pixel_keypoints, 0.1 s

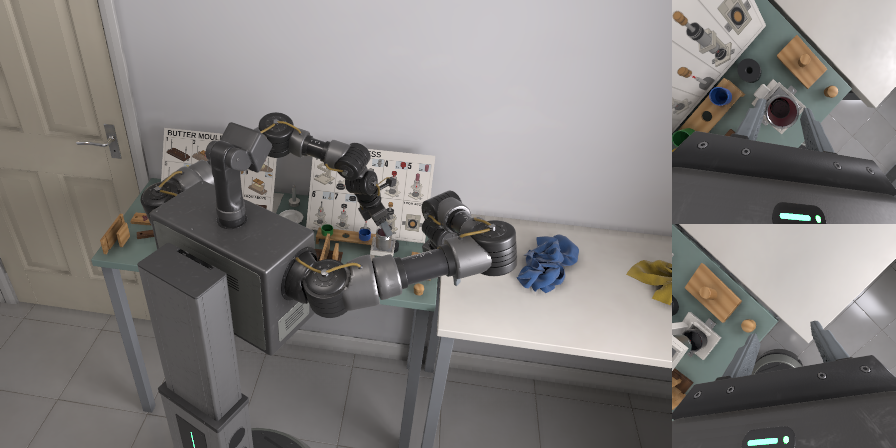R 318 146 1799, 21 62 76, 71 44 -55, 72. L 151 10 1926, 37 63 68, 35 59 -73, 50. Base. Camera 1368, 1 -79 -61

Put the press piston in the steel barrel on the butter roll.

R604537500 L532457496550504497540486497 B500500500
